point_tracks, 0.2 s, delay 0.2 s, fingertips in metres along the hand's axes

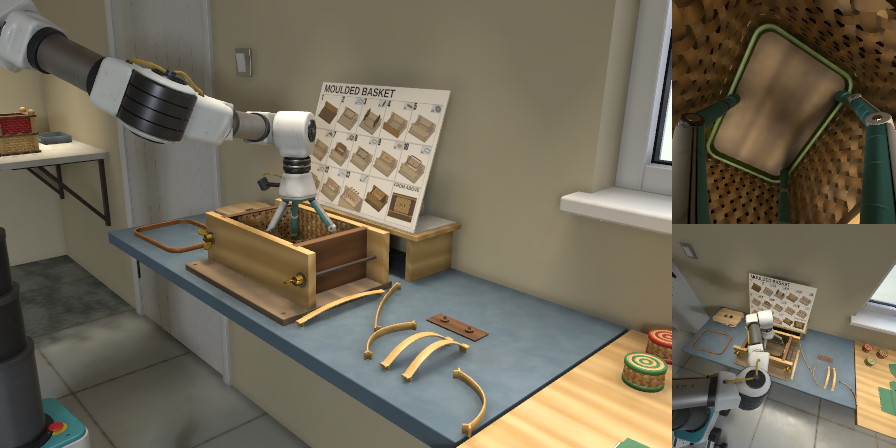R -82 82 1314, 1 96 28, 76 -19 62, 163, tips 0 -81 202, 79 46 199, -79 46 199. Base. Camera 483, 0 -96 -28
0: (297.1, 207.8, 1.280)
1: (264.1, 269.5, 1.257)
2: (329.7, 250.8, 1.371)
3 thumb: (0.000, -0.081, 0.202)
4 index: (0.079, 0.046, 0.199)
5 middle: (-0.079, 0.046, 0.199)
base: (0.000, 0.000, 0.000)

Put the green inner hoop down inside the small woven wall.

0: (296.8, 208.0, 1.281)
1: (266.8, 269.0, 1.262)
2: (327.4, 251.7, 1.367)
3 thumb: (0.000, -0.080, 0.199)
4 index: (0.070, 0.040, 0.200)
5 middle: (-0.069, 0.040, 0.200)
